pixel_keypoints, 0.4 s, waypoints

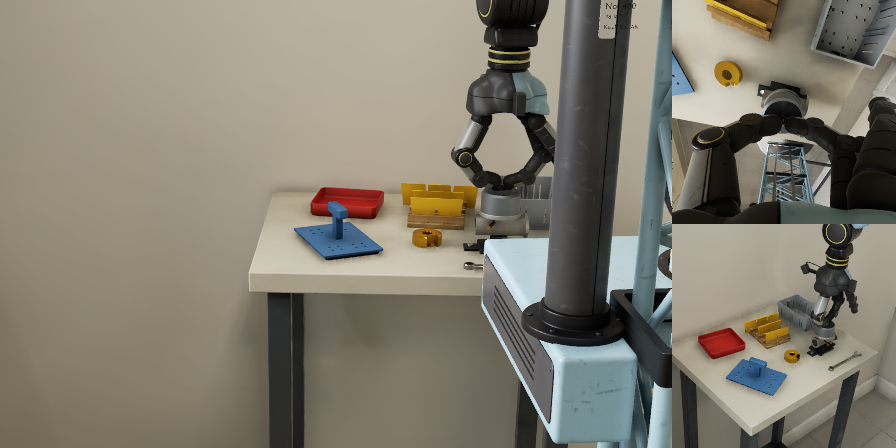R 247 -56 1657, 0 95 31, 99 -5 15, 2, tips 0 -15 159, 30 113 166, 0 11 160, -30 114 166. Camera 1426, 1 -95 -31

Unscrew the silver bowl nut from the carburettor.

R668324501661444498667440504t500505497i500487508m500492496r500492505
